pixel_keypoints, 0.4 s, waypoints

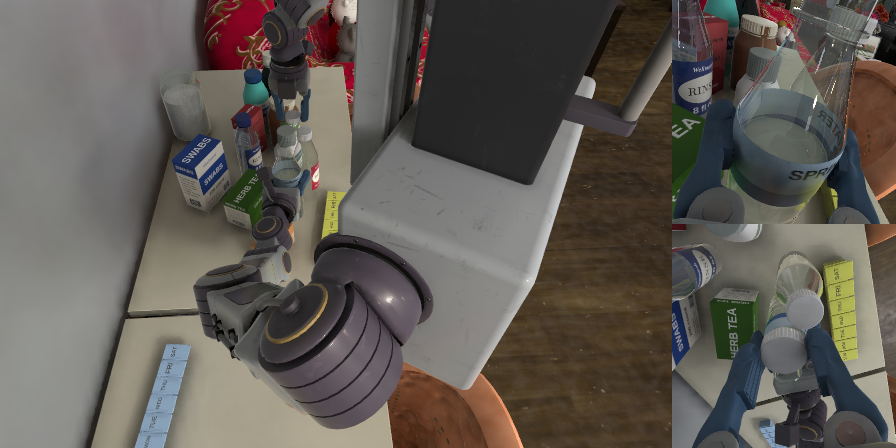R -87 -223 911, 0 65 76, 100 6 -4, 30. L -104 -103 969, 8 -71 69, 100 6 -5, 65. Base. Camera 1536, 0 -65 -76

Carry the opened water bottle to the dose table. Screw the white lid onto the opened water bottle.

R439278458441361461450361463 L441485500469428501433425500 B500500500
